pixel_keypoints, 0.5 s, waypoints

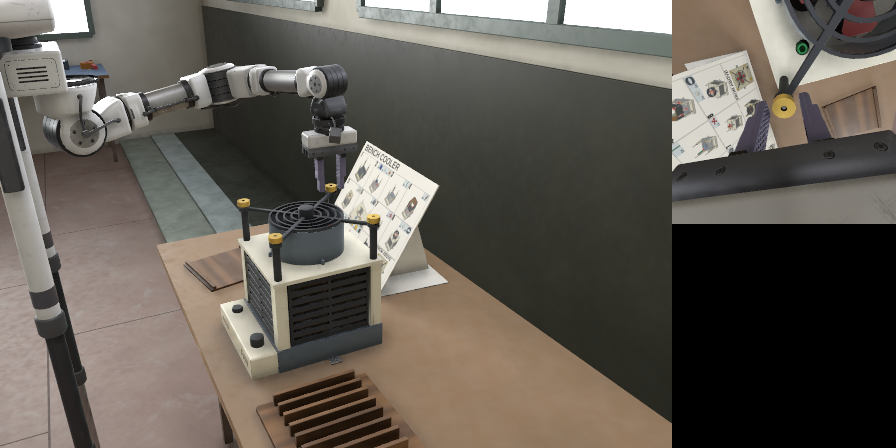R -11 -88 1302, 2 92 40, -93 17 -34, 35. Base. Camera 725, -2 -92 -40

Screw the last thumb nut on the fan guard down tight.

R492359500498436502489442498 B500500500
